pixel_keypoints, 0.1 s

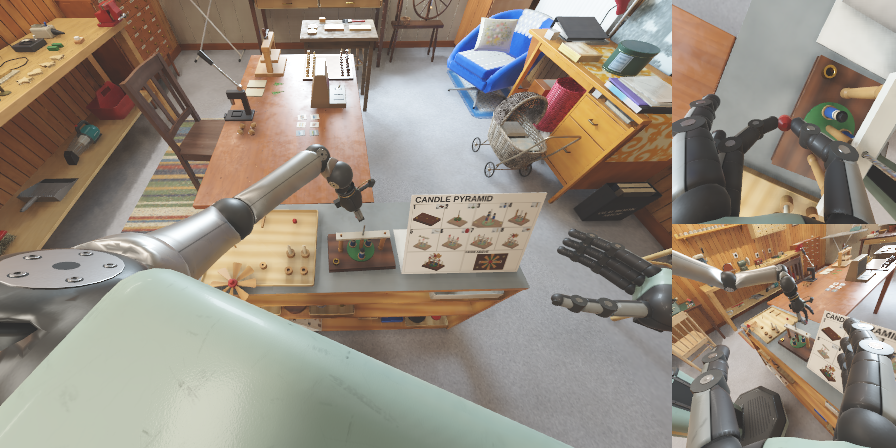R 401 79 417, -77 -33 55, 63 -56 55, 126, tips 0 -75 145, 23 74 147, 0 74 147, -23 74 147. L 78 -39 887, 29 42 86, 39 77 -51, 12, tips 0 16 145, 23 -78 145, 0 -13 147, -23 -78 145. Base. Head 22 56. Camera 835, 0 -56 -83

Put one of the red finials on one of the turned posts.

R838620499726613500735529499 L523459461532491465530484459t500489495i500500500m500517493r500500500 B500500500 E500499
